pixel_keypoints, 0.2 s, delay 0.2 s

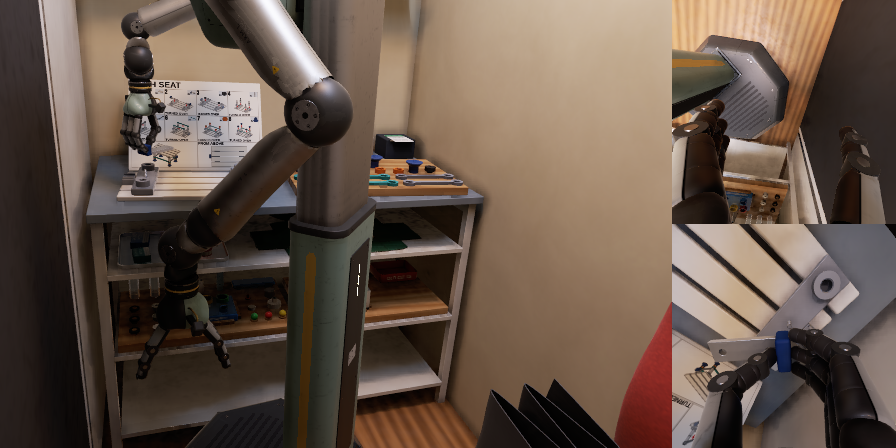R -540 -223 1564, -6 93 36, -53 27 -81, 11, tips 0 -15 144, 23 14 146, 0 14 146, -23 14 146. L -286 260 1047, -7 94 33, -89 9 -45, 126, tips 0 76 145, 23 -74 147, 0 -74 147, -23 -74 147. Base. Camera 1301, 6 -93 -35

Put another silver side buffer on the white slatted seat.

R282327488289391483281392494t500520490i500489496m500489496r500488495 L347620500 B500500500
